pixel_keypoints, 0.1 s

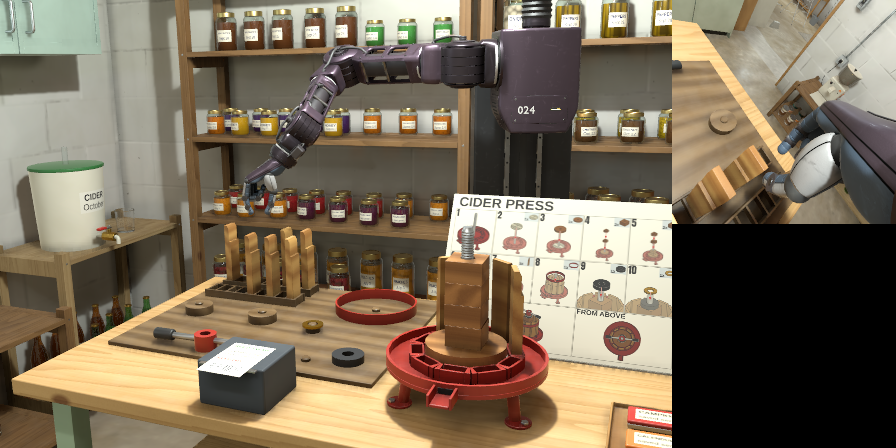R -170 -31 1613, 0 99 13, -100 0 0, 13, tips 13 21 104, 13 58 105, 6 37 62, -8 34 55, -18 33 50. Base. Camera 526, -2 -98 -22

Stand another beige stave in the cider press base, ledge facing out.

R405399530415477530398477535t500500500i500500500m500500500r500500500l500500500 B500500500
